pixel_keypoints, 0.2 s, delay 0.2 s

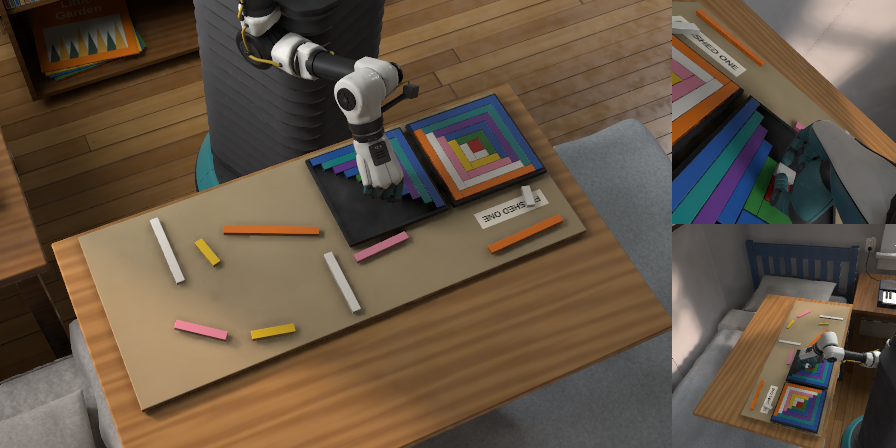R 92 -63 1827, -5 51 86, 44 78 -44, 5, tips 18 32 107, 18 59 108, 6 45 63, -10 42 56, -22 42 51. Base. Camera 1563, 4 -51 -86

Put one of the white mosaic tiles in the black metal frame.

R552398501544444501548456502t500501499i501498499m500500500r500500500l501499501 B500500500
